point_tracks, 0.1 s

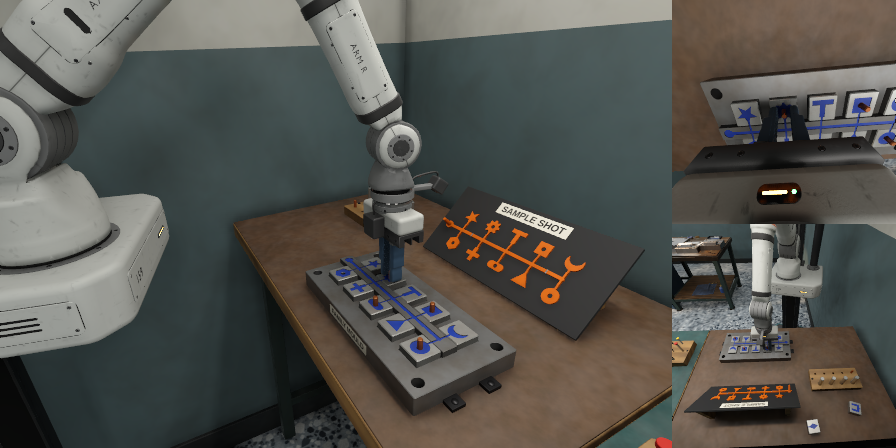R 97 81 676, 5 92 40, 44 34 -83, 17. Base. Camera 400, -4 -92 -40
0: (391.0, 205.6, 0.628)
1: (384.4, 265.0, 0.691)
2: (396.2, 274.3, 0.661)
base: (0.000, 0.000, 0.000)

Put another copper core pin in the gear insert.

0: (390.9, 205.6, 0.628)
1: (383.7, 264.5, 0.693)
2: (397.0, 274.9, 0.659)
base: (0.000, 0.000, 0.001)
